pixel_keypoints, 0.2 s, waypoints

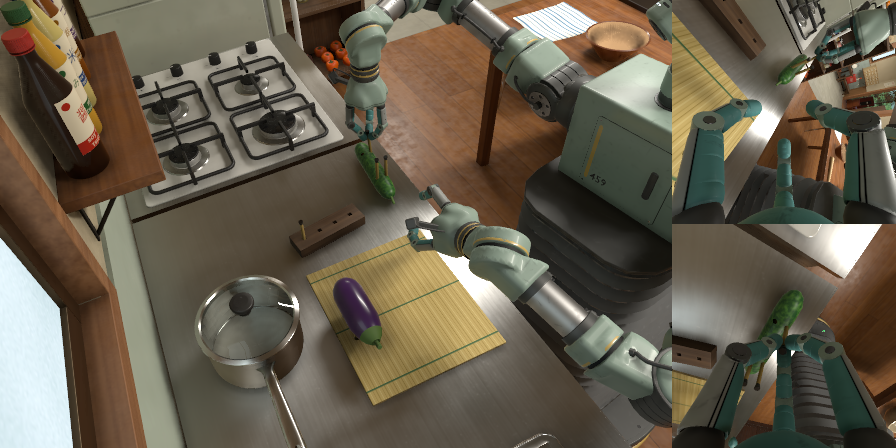R 73 -207 1226, 9 67 73, 93 -31 17, 4, tips 0 -10 148, 9 5 146, -8 5 146. L 175 -17 1012, -28 -27 92, -25 -91 -34, 58, tips 0 37 147, 32 -19 147, -32 -18 147. Base. Camera 1770, -9 -67 -73

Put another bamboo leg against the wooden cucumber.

R528300506528369506535366505t500503498i498498498m502499498 L623512501587459502594511500t500500499i500500500m500499500 B499500500
